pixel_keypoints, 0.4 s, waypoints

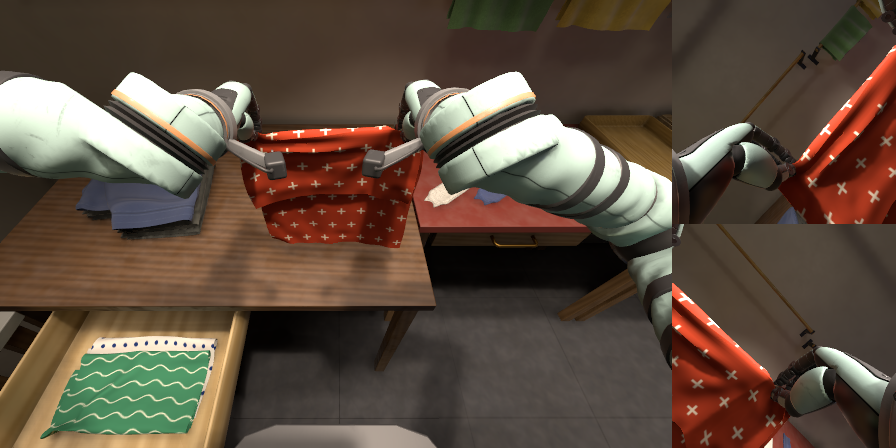R 100 -131 401, 1 16 99, 1 -99 16, 0, tips 14 37 102, 18 48 106, 2 47 104. L -119 -130 402, 0 16 99, -1 99 -16, 0, tips 13 -38 102, 18 -47 106, 2 -43 103. Base. Head 0 41. Camera 1331, 0 -63 -77

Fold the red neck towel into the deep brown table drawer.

R597274496568372497567352497t503527483i498475487m503490495 L381277498415373498416354498t505472482i497525486m502508496 B387499499
